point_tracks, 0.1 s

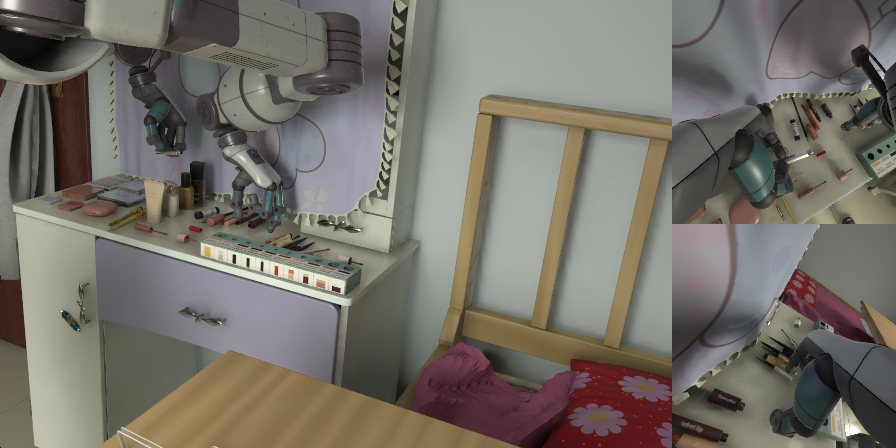R -180 -12 1521, -18 91 38, 83 34 -43, 44, tips 19 14 150, 21 102 151, 9 54 93. L -399 -162 1582, -1 94 -33, -43 -30 -85, 0, tips 24 -44 133, 27 -70 136, 9 -56 79. Base. Camera 551, 8 -94 -33
0: (261.6, 167.3, 1.475)
1: (243.2, 213.0, 1.535)
2: (265.5, 222.8, 1.507)
3: (0.019, 0.014, 0.150)
4: (0.021, 0.102, 0.151)
5: (0.009, 0.054, 0.093)
10: (167.6, 107.3, 1.622)
11: (160.1, 151.5, 1.574)
12: (165.7, 154.8, 1.591)
13: (0.024, -0.044, 0.133)
14: (0.027, -0.070, 0.136)
15: (0.009, -0.056, 0.079)
base: (0.000, 0.000, 0.000)

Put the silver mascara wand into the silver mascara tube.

0: (261.8, 167.5, 1.475)
1: (243.2, 213.1, 1.535)
2: (265.7, 222.9, 1.507)
10: (166.0, 117.3, 1.648)
11: (157.6, 159.6, 1.594)
12: (163.7, 163.1, 1.609)
13: (0.025, -0.055, 0.129)
14: (0.029, -0.058, 0.129)
